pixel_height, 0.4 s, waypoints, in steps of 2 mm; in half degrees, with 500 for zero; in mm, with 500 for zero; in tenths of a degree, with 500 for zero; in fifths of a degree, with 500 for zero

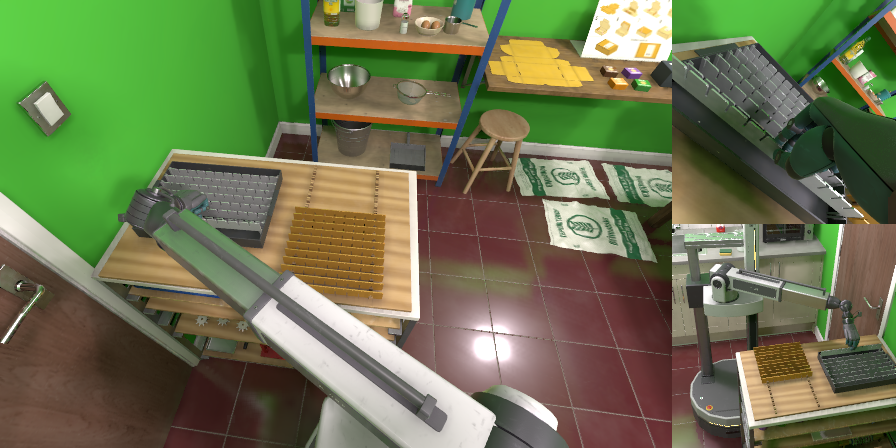R -385 708 541, 4 100 6, 4 -6 100, 0, tips 15 42 121, 24 55 121, 7 54 122, -8 29 64, -17 31 57. Base. Head 10 53. Camera 1669, 0 80 60, 100 0 0

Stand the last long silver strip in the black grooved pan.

R196220477500500502500t502512495i499495498m499493496r499500498l501500500 B500499500
